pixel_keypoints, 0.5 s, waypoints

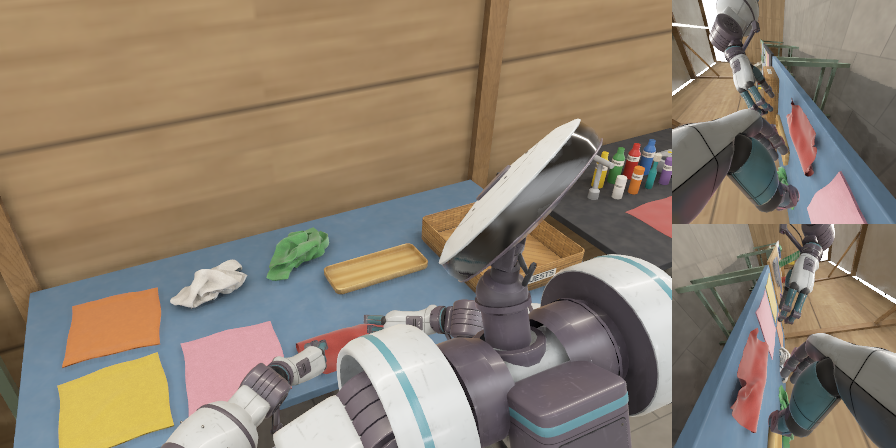R 134 267 1405, -27 14 95, -96 -7 -26, 59, tips 21 18 153, 30 98 154, 6 98 155. L -97 333 1322, -29 7 96, -90 31 -29, 55, tips 21 -20 154, 30 -96 154, 6 -96 155. Base. Camera 1898, -4 -84 -55

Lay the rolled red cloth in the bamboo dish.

R541616517544649499516625519t500500500i500500500m500500500 L431671496414690493440675492t500500500 B500500500
